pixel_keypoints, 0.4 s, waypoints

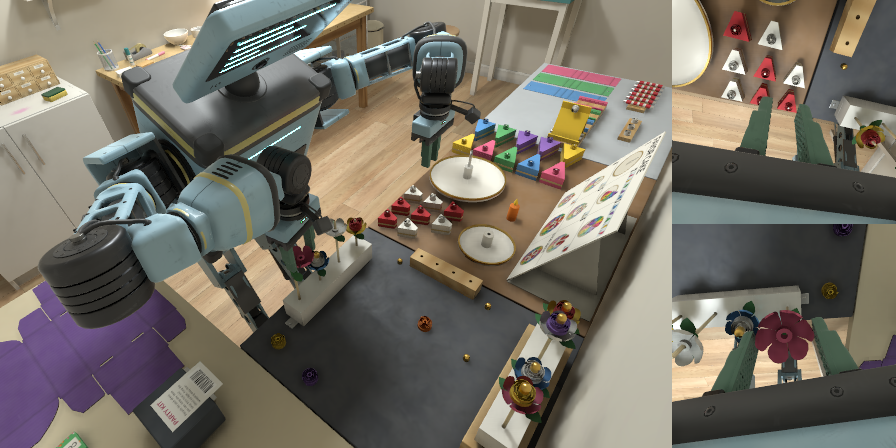R -71 62 808, 8 73 68, -53 61 -59, 55. L 228 -159 978, 7 72 69, -64 56 -52, 24. Base. Camera 819, -7 -73 -68

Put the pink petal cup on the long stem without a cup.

R448475516466525512447558517 L597335500 B500500500
